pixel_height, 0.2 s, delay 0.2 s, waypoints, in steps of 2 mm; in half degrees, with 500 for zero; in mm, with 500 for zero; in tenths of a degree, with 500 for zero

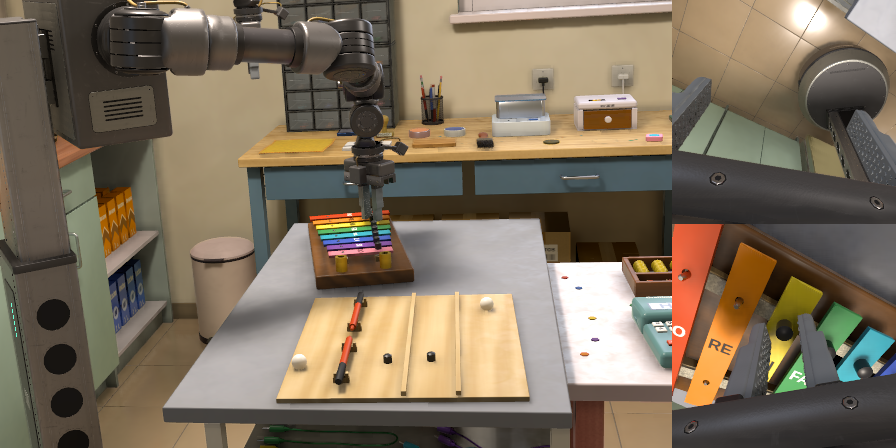R 42 544 2002, 0 100 0, 69 0 -72, 24. L -218 257 2342, 0 100 0, 13 0 -99, 110. Base. Camera 1413, -2 27 96, 100 7 0

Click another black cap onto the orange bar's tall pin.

R371211437500500500500 L253070578500500500500 B500500500
